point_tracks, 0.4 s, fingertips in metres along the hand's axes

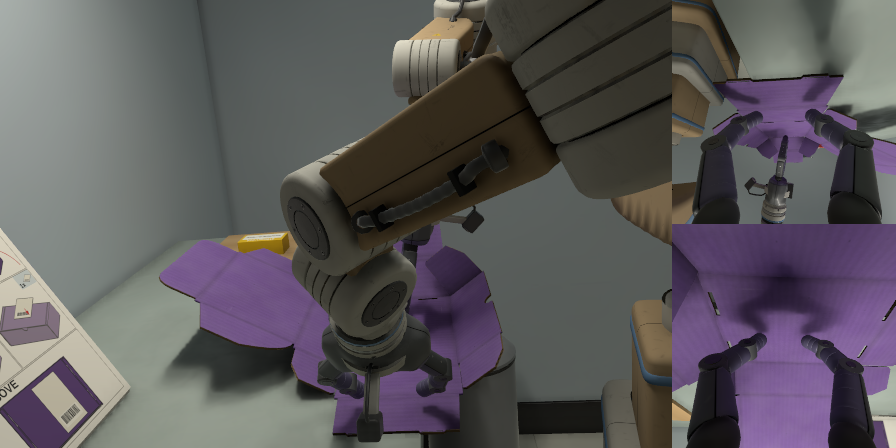R 89 106 849, -10 96 27, -13 25 -96, 40, tips 0 -29 146, 0 28 146. L 54 163 636, 18 55 82, -98 7 17, 50, tips 0 33 146, 0 -33 147. Base. Camera 344, -11 -96 -24
0: (413.3, 216.0, 0.817)
1: (402.5, 294.2, 0.878)
2: (401.0, 311.2, 0.820)
3 thumb: (0.000, -0.029, 0.146)
4 index: (0.000, 0.028, 0.146)
10: (373.8, 338.2, 0.538)
11: (354.8, 387.3, 0.642)
12: (424.3, 385.4, 0.630)
13 thumb: (0.000, 0.033, 0.146)
14 index: (0.000, -0.033, 0.147)
base: (0.000, 0.000, 0.000)

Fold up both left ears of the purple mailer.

0: (413.5, 215.9, 0.818)
1: (402.7, 294.0, 0.879)
2: (401.2, 310.9, 0.821)
3 thumb: (0.000, -0.028, 0.145)
10: (373.6, 337.1, 0.539)
11: (345.0, 386.5, 0.645)
12: (434.2, 384.1, 0.630)
13 thumb: (0.000, 0.050, 0.148)
14 index: (0.000, -0.050, 0.149)
